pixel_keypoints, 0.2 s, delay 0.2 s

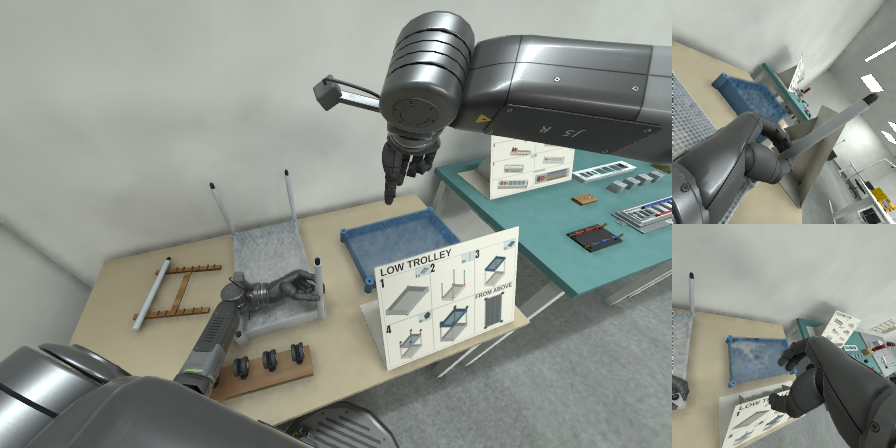R 100 -66 427, 0 71 71, 33 -67 67, 44, tips 15 17 124, 24 77 125, 6 76 125, -10 40 66, -21 39 60. L -49 187 648, 89 32 -32, -45 64 -62, 10, tips 18 -35 124, 24 -61 125, 9 -60 125, -10 -40 61, -21 -40 55. Base. Head 19 45. Camera 725, 0 -70 -71

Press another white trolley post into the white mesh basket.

R569341499552459499558429499t500500500i500500500m500500500r500500500l500500500 L445578505479609511483600501t502464481i497518493m496519491r500499496l500499498 B500500500
